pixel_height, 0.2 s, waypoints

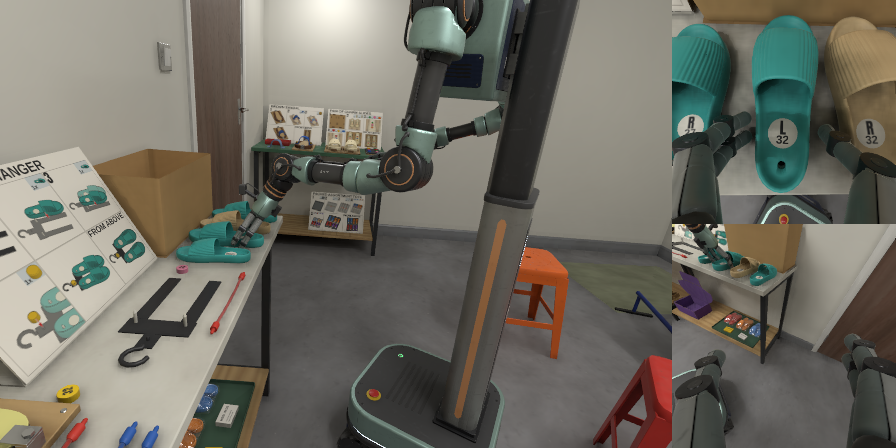R 179 287 1448, -83 49 -27, -40 -20 89, 126, tips 0 -75 146, 12 74 147, -12 74 147. L -227 408 978, -52 86 3, 6 1 100, 74, tips 0 47 146, 12 -44 147, -12 -44 147. Base. Camera 430, 2 34 94, 100 -7 0

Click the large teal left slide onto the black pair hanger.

R376168144500500500500 L243236020500500500493t500498500i500505500m500504500 B500500500
